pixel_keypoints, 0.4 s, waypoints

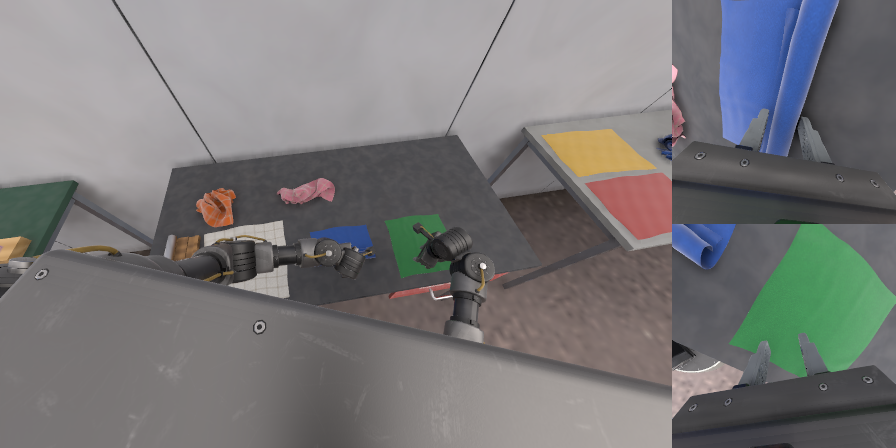R 302 107 803, -5 26 96, 58 -78 24, 40. L 26 127 848, -7 8 99, 13 99 -7, 42. Base. Head 12 60. Camera 1623, 0 -50 -87

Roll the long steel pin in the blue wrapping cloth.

R598535500 L509553500507559500505539499 B500500500
